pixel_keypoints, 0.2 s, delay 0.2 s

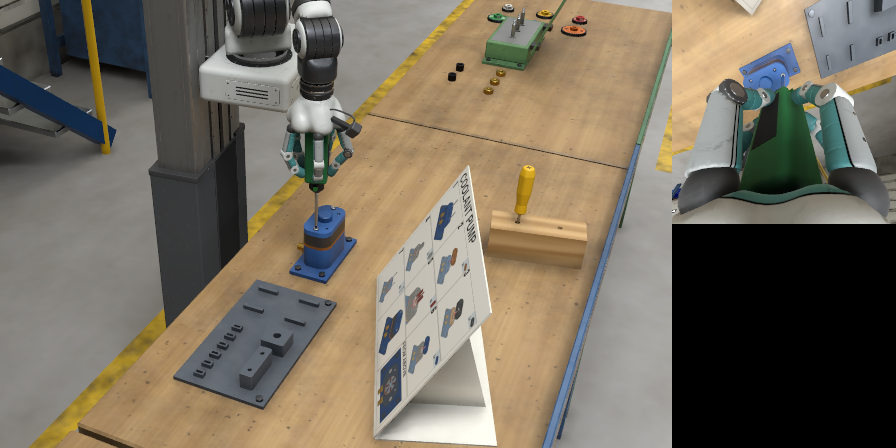R -39 -104 1602, -4 83 56, -98 -14 14, 39, tips 0 -30 145, 27 -10 146, 17 20 145, -13 22 145, -24 -7 145. Base. Camera 1020, 3 -84 -55

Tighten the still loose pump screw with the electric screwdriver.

R479330501489420502467415501t500528483i464513475m486475484r507469482l536503476 B500500500
